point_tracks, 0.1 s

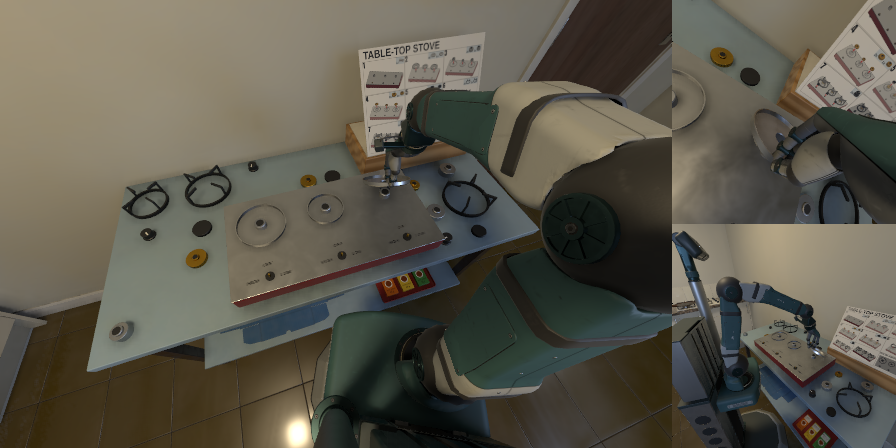R 151 -113 651, 2 78 63, -5 -63 78, 0, tips 16 45 123, 21 55 124, 4 56 124. Base. Camera 658, 0 -54 -84
0: (397.1, 136.9, 0.576)
1: (391.6, 183.2, 0.643)
2: (389.9, 179.5, 0.659)
3: (0.016, 0.045, 0.123)
4: (0.021, 0.055, 0.124)
5: (0.004, 0.056, 0.124)
base: (0.000, 0.000, 0.000)

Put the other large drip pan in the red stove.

0: (398.4, 144.2, 0.571)
1: (391.5, 188.0, 0.648)
2: (389.9, 183.6, 0.662)
3: (0.021, 0.074, 0.107)
4: (0.019, 0.033, 0.113)
5: (0.004, 0.046, 0.119)
